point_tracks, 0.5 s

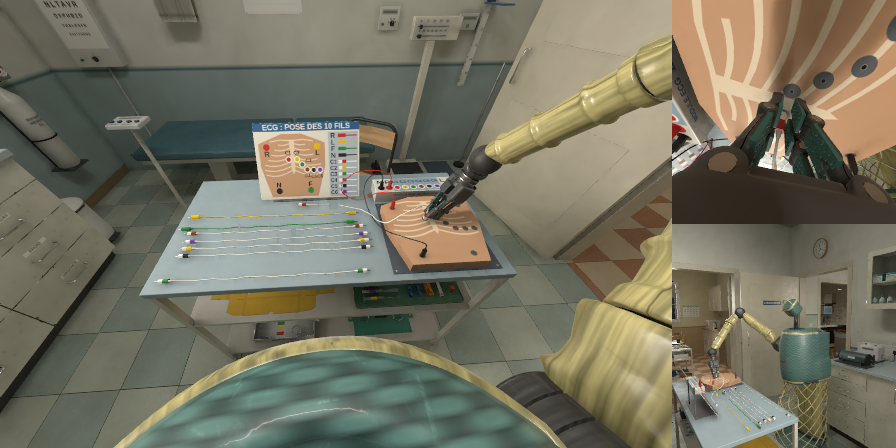R 354 -41 813, -38 64 67, 7 74 -67, 14. Base. Head -8 47. Camera 1455, 0 -68 -73
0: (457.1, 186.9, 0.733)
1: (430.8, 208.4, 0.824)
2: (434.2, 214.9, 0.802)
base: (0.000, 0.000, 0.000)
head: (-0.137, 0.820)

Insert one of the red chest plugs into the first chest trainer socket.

0: (457.4, 186.8, 0.733)
1: (430.3, 206.9, 0.829)
2: (435.2, 216.3, 0.796)
